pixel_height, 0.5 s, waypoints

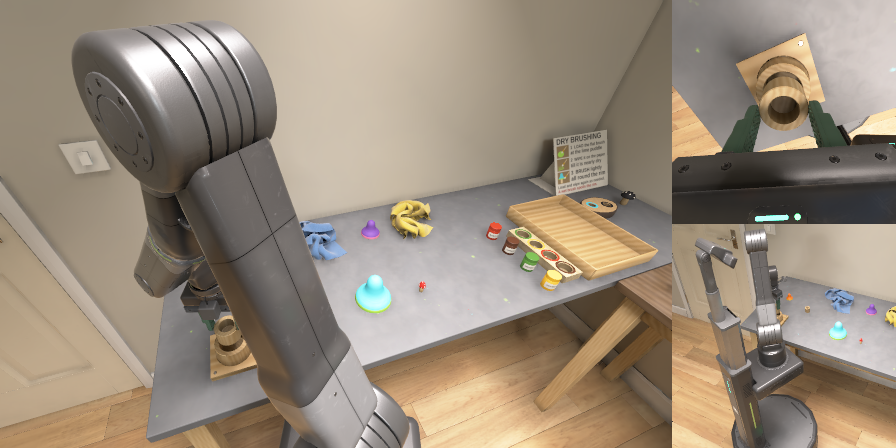R -245 594 399, 0 100 0, 100 0 3, 52. Base. Camera 715, 0 62 79, 100 0 0

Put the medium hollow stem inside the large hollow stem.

R226329098500500500490 B500500500
